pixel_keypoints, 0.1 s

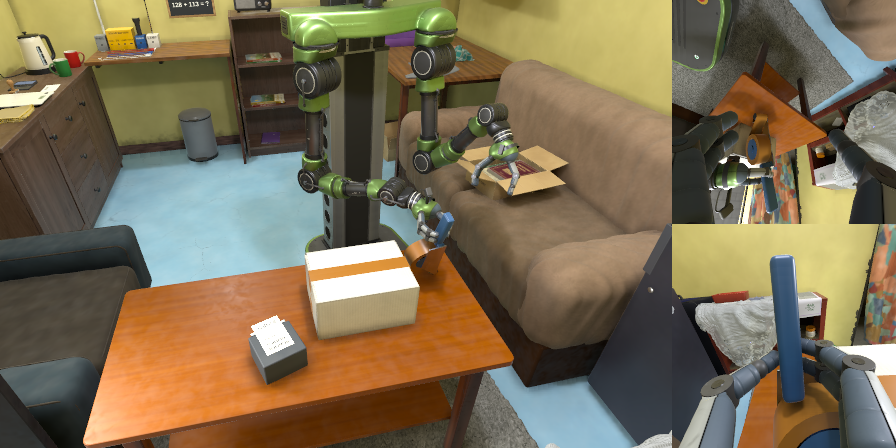R 308 32 1223, 25 67 -71, -97 15 -20, 16, tips 0 -11 143, 12 22 146, -12 21 146. L 519 -127 1387, -24 95 19, 79 31 -53, 100, tips 0 59 146, 12 -58 147, -12 -58 146. Base. Camera 956, -2 -82 -58

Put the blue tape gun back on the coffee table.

R594490474612537487605539489t500524487i500477492m500480492 L666388500675450498636434502t500500500i500500500m500500500 B500500500
